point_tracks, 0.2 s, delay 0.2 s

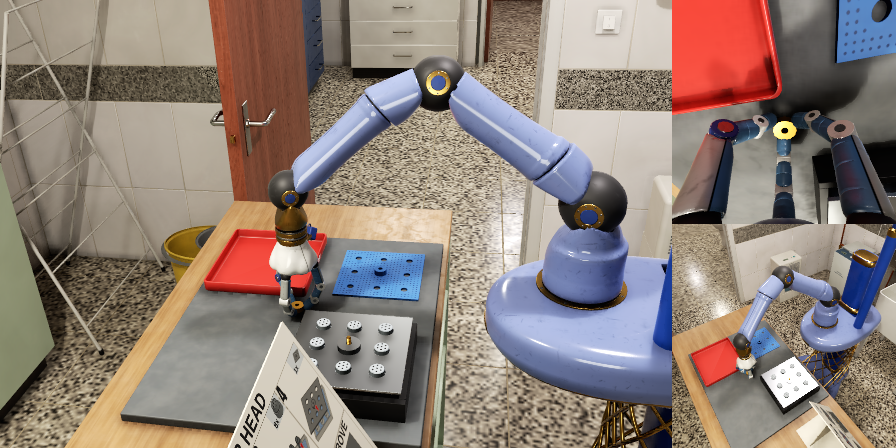R -78 160 1407, 4 88 48, 63 35 -69, 21, tips 0 -18 146, 16 9 146, -17 10 146. Base. Camera 841, -5 -88 -48
0: (292.0, 251.4, 1.349)
1: (289.8, 299.0, 1.421)
2: (302.2, 307.9, 1.392)
3: (0.000, -0.018, 0.146)
4: (0.016, 0.009, 0.146)
5: (-0.017, 0.010, 0.146)
base: (0.000, 0.000, 0.000)

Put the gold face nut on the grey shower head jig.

0: (292.7, 243.8, 1.344)
1: (289.9, 291.2, 1.417)
2: (303.5, 301.3, 1.385)
3: (0.000, -0.021, 0.146)
4: (0.019, 0.011, 0.146)
5: (-0.019, 0.011, 0.146)
